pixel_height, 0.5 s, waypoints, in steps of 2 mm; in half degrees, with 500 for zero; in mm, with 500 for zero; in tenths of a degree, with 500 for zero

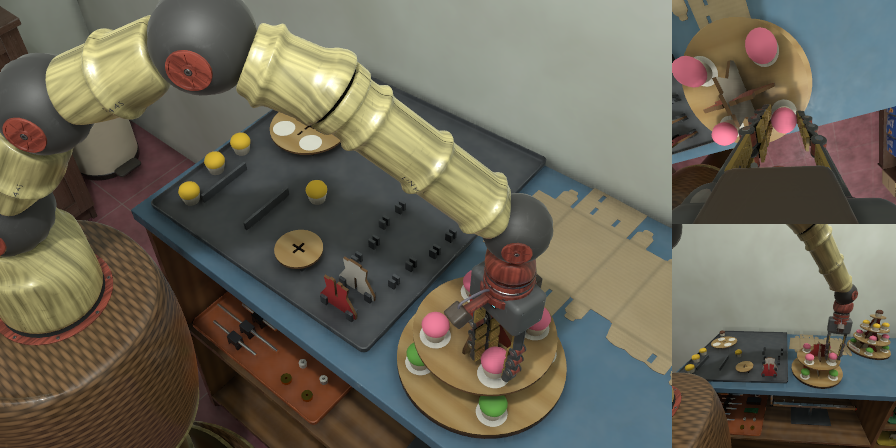R 166 962 601, 0 100 0, 55 0 -84, 40. Base. Camera 1899, -5 74 67, 100 7 0

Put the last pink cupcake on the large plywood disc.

R494357467500500500499 B500500500
